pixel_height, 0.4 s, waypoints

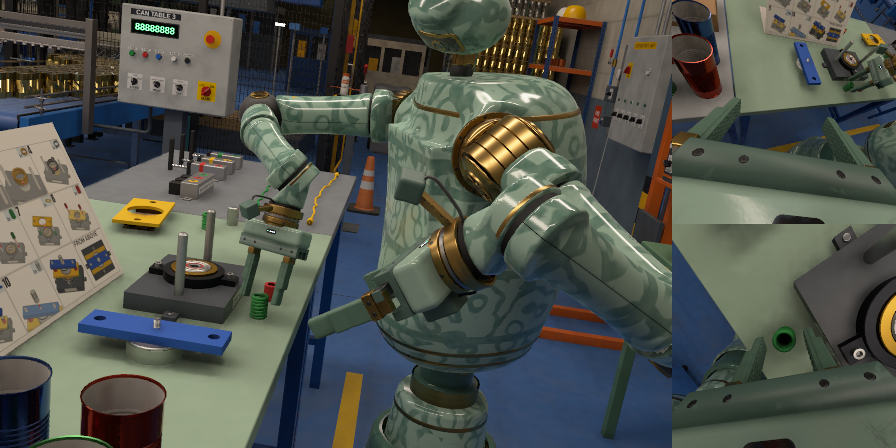R -72 428 1113, -13 95 -28, -90 0 43, 50. L 50 255 673, -67 59 45, 47 -14 87, 110. Base. Camera 470, 3 25 97, 99 -13 0

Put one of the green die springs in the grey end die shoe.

R260295037499500500500 L351300215 B500500500
